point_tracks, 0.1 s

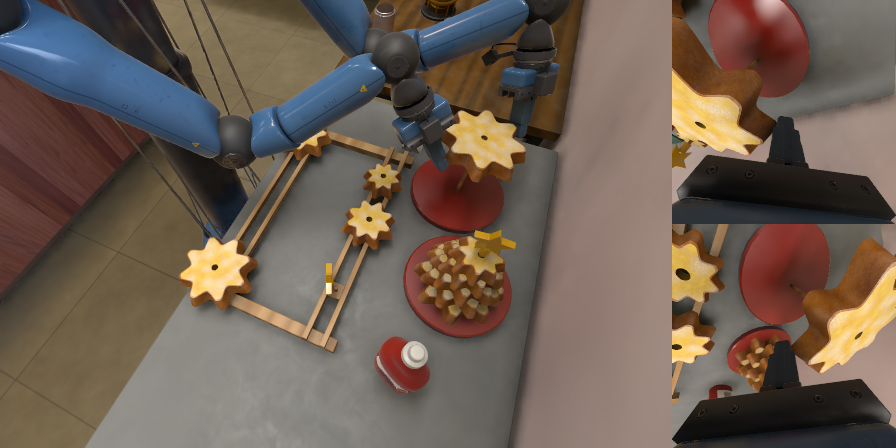R 205 -122 673, 50 62 60, 84 -52 -15, 0. L 377 -195 705, 9 82 56, 90 -31 30, 0. Base. Camera 712, -3 -48 -88
0: (417.3, 111.3, 0.601)
1: (434.4, 163.9, 0.674)
2: (443.3, 158.3, 0.671)
10: (530.2, 66.5, 0.637)
11: (520.4, 128.0, 0.708)
12: (513.2, 130.2, 0.702)
base: (0.000, 0.000, 0.000)

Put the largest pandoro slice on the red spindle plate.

0: (413.4, 126.9, 0.635)
1: (430.5, 175.2, 0.708)
2: (438.9, 169.8, 0.705)
10: (520.5, 84.2, 0.671)
11: (511.6, 141.2, 0.741)
12: (504.7, 143.4, 0.735)
